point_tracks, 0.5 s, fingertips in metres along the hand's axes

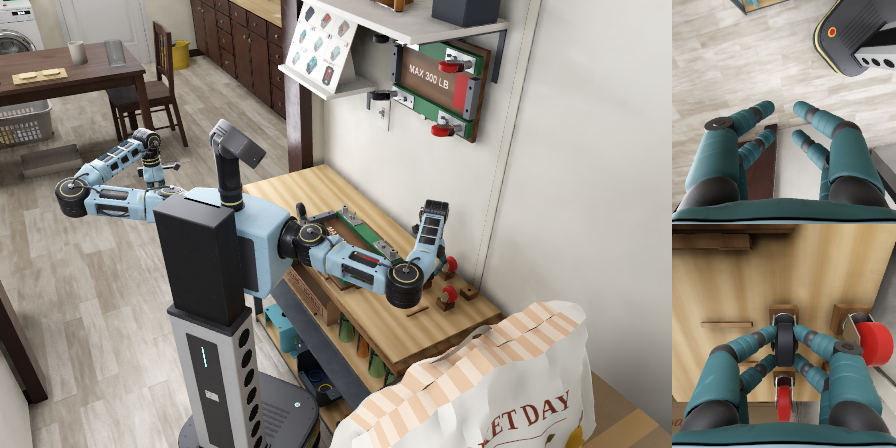R 288 147 1640, -1 82 57, 86 -28 42, 13, tips 18 -13 130, 19 16 130, -19 15 130, -19 -14 130. L -620 -93 1833, -1 83 56, 29 54 -79, 19, tips 18 17 131, 19 -18 131, -19 -18 131, -19 17 131. Base. Camera 1129, 1 -82 -57
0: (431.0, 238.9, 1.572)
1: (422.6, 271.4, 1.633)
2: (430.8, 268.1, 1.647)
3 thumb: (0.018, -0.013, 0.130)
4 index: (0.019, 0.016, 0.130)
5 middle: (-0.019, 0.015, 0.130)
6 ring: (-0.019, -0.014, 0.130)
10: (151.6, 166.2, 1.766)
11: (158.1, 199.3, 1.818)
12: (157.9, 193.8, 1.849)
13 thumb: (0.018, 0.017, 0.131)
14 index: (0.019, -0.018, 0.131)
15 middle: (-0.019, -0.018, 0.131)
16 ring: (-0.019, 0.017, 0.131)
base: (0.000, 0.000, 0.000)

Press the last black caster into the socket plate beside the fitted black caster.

0: (430.5, 229.2, 1.559)
1: (423.6, 261.6, 1.623)
2: (428.8, 259.8, 1.631)
3 thumb: (0.019, 0.024, 0.100)
4 index: (0.019, -0.036, 0.075)
5 middle: (-0.019, -0.036, 0.073)
6 ring: (-0.019, 0.035, 0.077)
10: (151.5, 166.2, 1.765)
11: (158.1, 199.3, 1.818)
12: (157.9, 193.8, 1.848)
